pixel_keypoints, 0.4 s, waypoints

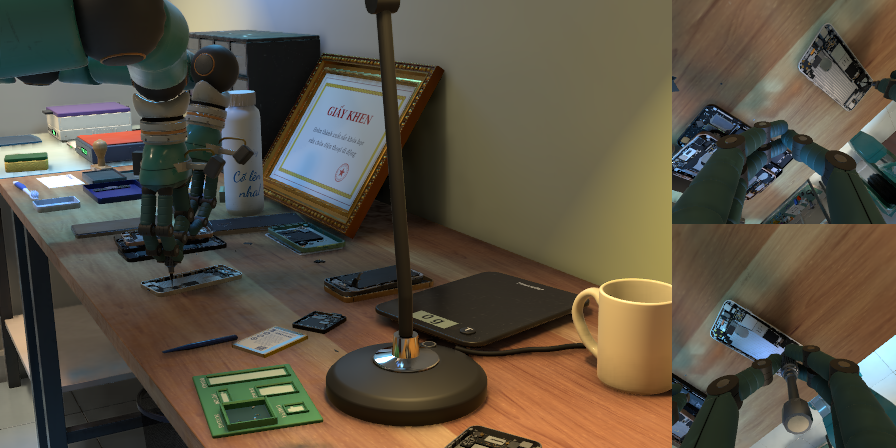R -219 34 1242, 3 97 25, -29 25 -93, 3, tips 0 -9 145, 12 9 145, -12 13 145. L -223 0 1384, -18 98 1, -34 -5 -94, 0, tips 0 6 145, 12 -4 146, -12 -3 146. Base. Camera 391, -2 -97 -25

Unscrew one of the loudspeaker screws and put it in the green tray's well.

R330403500340532499334537502t500514493i500496499m500483493 L365381500t500498499i500502499m500502500 B500500500
